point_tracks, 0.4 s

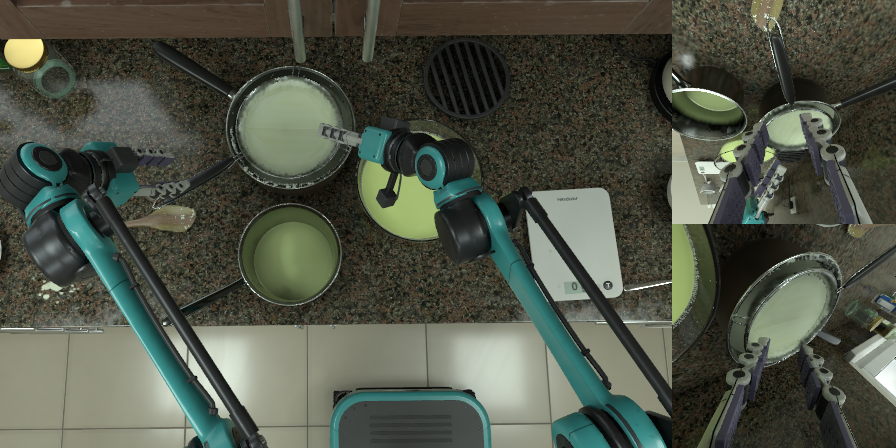R 3 -156 1074, -60 -27 75, -76 -11 -64, 35. L -268 -82 993, 42 -9 90, -52 -84 16, 40. Camera 2126, 0 -19 -98
0: (381.6, 145.9, 0.983)
1: (348.4, 136.7, 1.091)
2: (324.2, 130.2, 1.056)
10: (112.9, 173.5, 0.885)
11: (159.8, 156.8, 0.998)
12: (177.5, 187.4, 0.989)

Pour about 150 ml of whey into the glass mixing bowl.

0: (371.7, 183.6, 0.956)
1: (338.9, 179.9, 1.068)
2: (315.8, 162.3, 1.031)
10: (109.8, 174.3, 0.880)
11: (157.3, 157.4, 0.993)
12: (175.1, 188.2, 0.983)
